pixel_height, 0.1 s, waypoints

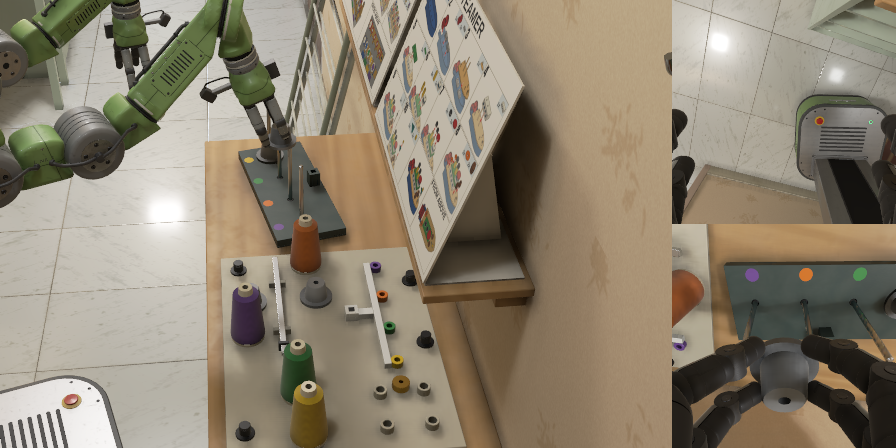R -106 934 1480, 29 95 9, -32 1 95, 24, tips 18 -20 146, 18 20 147, -18 22 147, -18 -22 147. L -423 1017 1823, 0 100 0, 38 0 -92, 126, tips 18 74 147, 18 -74 147, -18 -74 147, -18 74 147. Base. Camera 1144, 1 61 79, 100 -1 0

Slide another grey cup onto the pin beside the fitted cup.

R270106218501494500500t500499500i500501500m500483494r500517494 L134076127500500500500 B500500500
